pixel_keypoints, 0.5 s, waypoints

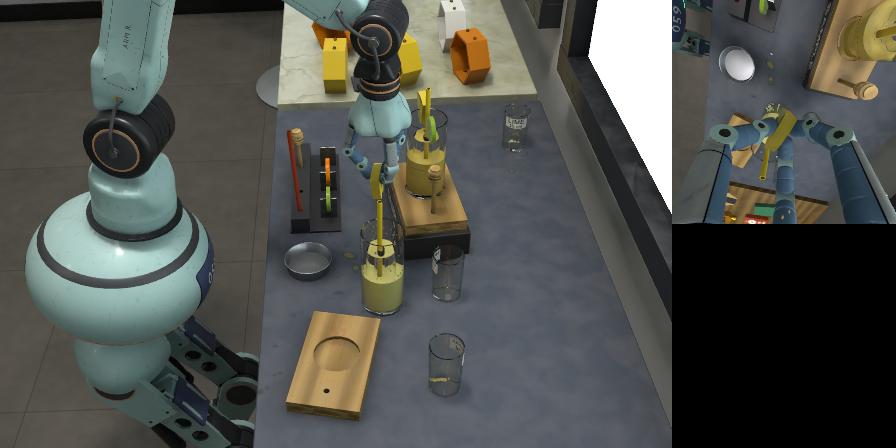R 69 -83 1338, 3 77 64, 98 9 -15, 13, tips 0 -17 146, 11 8 144, -11 8 144. Base. Camera 997, -4 -77 -63

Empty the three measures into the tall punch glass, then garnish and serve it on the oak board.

R552340467545437467558439469t500511495i490492494m510492494 B500500500
